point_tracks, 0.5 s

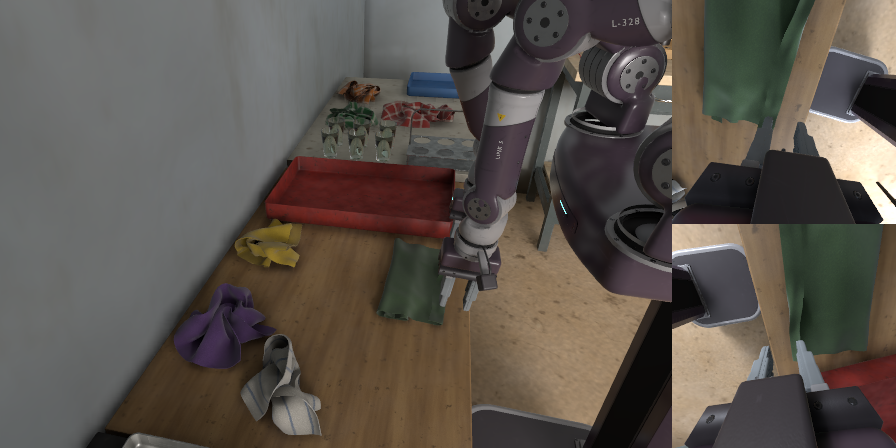R 271 48 1007, -11 83 54, -97 -21 13, 35. L 219 138 866, -8 78 62, 98 17 -10, 32. Base. Camera 1419, -2 -84 -55
0: (477.4, 196.9, 0.941)
1: (474.9, 248.1, 1.003)
2: (448.9, 242.4, 1.010)
10: (471.1, 249.1, 0.792)
11: (468.6, 300.7, 0.863)
12: (440.1, 295.3, 0.868)
base: (0.000, 0.000, 0.000)

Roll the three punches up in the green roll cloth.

0: (455.6, 191.0, 0.920)
1: (465.3, 243.2, 0.979)
2: (430.7, 239.0, 0.993)
10: (448.6, 239.6, 0.758)
11: (456.0, 294.2, 0.827)
12: (424.0, 296.3, 0.823)
